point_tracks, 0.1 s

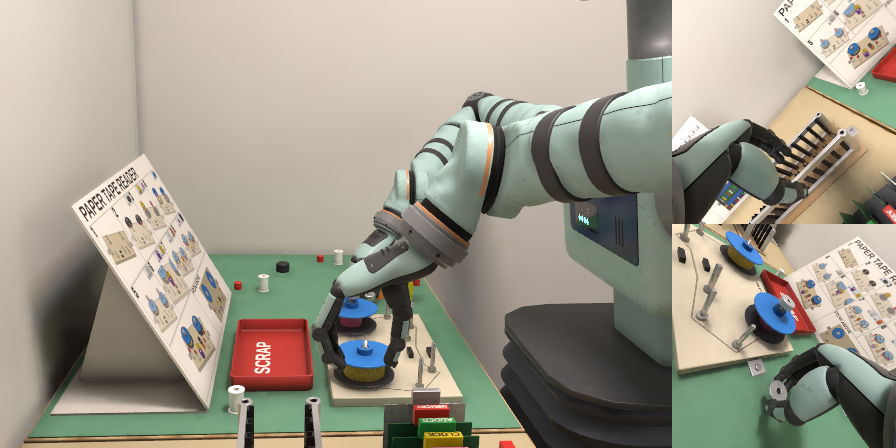R 58 124 1173, -3 97 25, -82 12 -56, 20, tips 12 24 104, 18 57 106, 4 55 105. L 27 120 605, -3 97 25, 100 1 9, 35, tips 12 -15 105, 18 -63 105, 4 -63 105. Base. Camera 438, 3 -97 -25
0: (370.6, 227.7, 1.143)
1: (376.4, 290.7, 1.184)
2: (358.8, 294.6, 1.162)
3: (0.012, 0.024, 0.104)
4: (0.018, 0.057, 0.106)
5: (0.004, 0.055, 0.105)
10: (369.5, 227.4, 0.575)
11: (393.3, 353.0, 0.607)
12: (333.9, 353.5, 0.602)
13: (0.012, -0.015, 0.105)
14: (0.018, -0.063, 0.105)
15: (0.004, -0.063, 0.105)
base: (0.000, 0.000, 0.000)

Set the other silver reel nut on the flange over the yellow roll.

0: (368.4, 211.0, 1.126)
1: (371.0, 276.0, 1.163)
2: (359.9, 278.5, 1.148)
3: (0.013, 0.032, 0.102)
4: (0.017, 0.050, 0.104)
5: (0.004, 0.053, 0.104)
10: (369.6, 227.5, 0.575)
11: (393.4, 353.1, 0.607)
12: (334.1, 353.6, 0.602)
14: (0.018, -0.063, 0.106)
15: (0.004, -0.064, 0.105)
